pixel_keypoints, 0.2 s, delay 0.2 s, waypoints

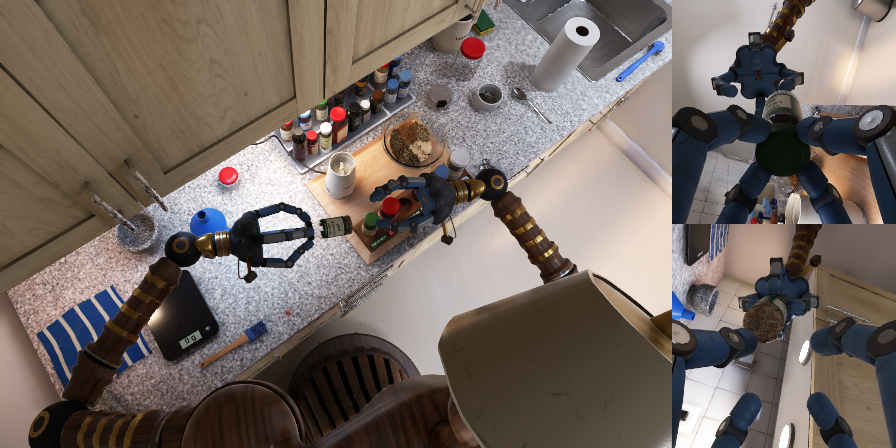R 111 -35 1081, -97 22 -11, -7 -68 -73, 67, tips 0 -43 179, 43 0 179, 0 43 179, -43 0 179. L -74 19 1076, 97 -14 20, 13 99 5, 39, tips 0 28 178, 30 0 178, 0 -30 178, -29 0 178. Base. Camera 1333, 3 -34 -94

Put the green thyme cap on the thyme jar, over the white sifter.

R591461500545497502545456497t500500500i500500500m500500500r500500500 L426519497477515482473489492t500471483i458499472m502542472r542502472 B500500500
